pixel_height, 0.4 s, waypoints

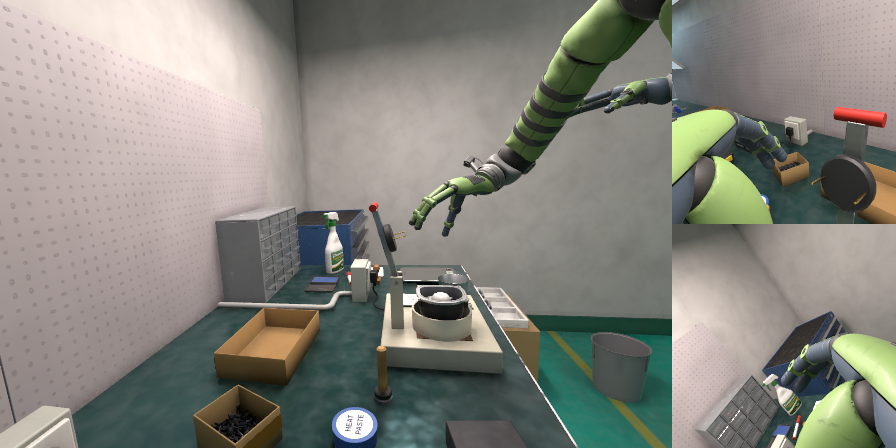R 581 -109 760, -94 34 2, -1 -10 99, 118, tips 15 -28 141, 23 110 144, 6 110 144. L 213 133 713, -54 83 14, 67 33 66, 118, tips 15 28 141, 23 -110 144, 6 -110 144. Camera 434, -1 16 99, 100 6 0

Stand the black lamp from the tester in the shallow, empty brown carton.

R583111542500500500500 L456259223531453501499t500500499i500500500m500500500
